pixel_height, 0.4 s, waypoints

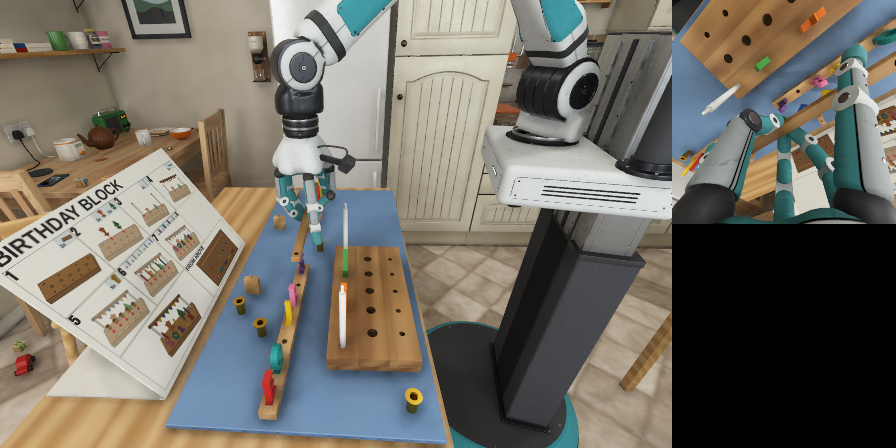R -62 287 533, -1 100 0, -100 -1 6, 12, tips 0 -14 147, 95 -31 143, 8 11 147, -8 11 146, -92 -30 144. Base. Camera 473, -1 51 86, 100 2 0

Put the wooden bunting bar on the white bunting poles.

R339222193500500498488t500508495i504498497m497494496r502493497l502501501
